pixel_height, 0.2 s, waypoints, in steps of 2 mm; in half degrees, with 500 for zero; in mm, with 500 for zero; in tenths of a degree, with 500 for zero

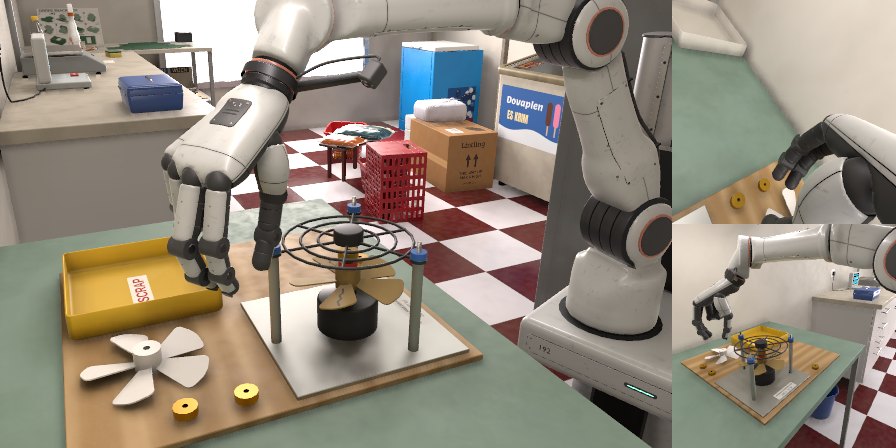R -104 287 592, -1 100 -1, -57 -1 -82, 43, tips 21 34 176, 33 99 178, 9 99 178, -14 57 94, -30 56 85. Base. Camera 1272, 0 37 93, 100 0 0

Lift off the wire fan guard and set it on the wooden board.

R278237501501503499501t500500501i500500501l500500500 B500500500
